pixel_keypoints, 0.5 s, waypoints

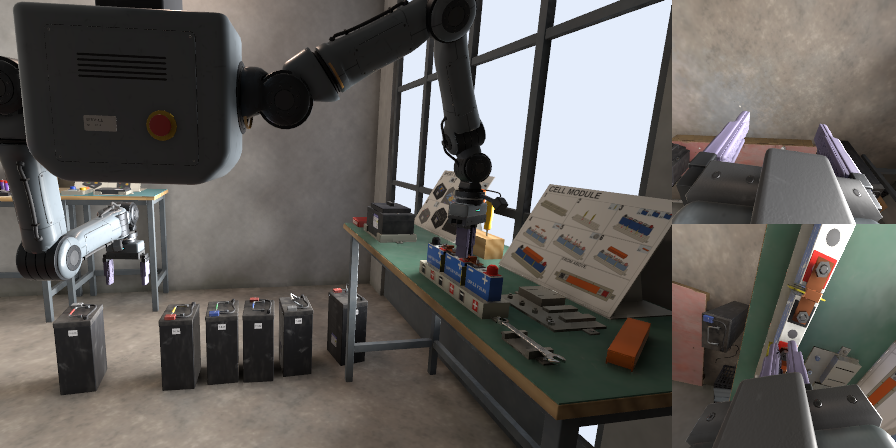R 319 69 1000, -3 98 18, 75 -10 66, 13. L -643 173 1242, -3 98 19, 100 2 7, 94. Base. Camera 1175, 3 -98 -19

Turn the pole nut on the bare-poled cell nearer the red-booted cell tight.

R632468502624540509631539495 L290526500 B500500500
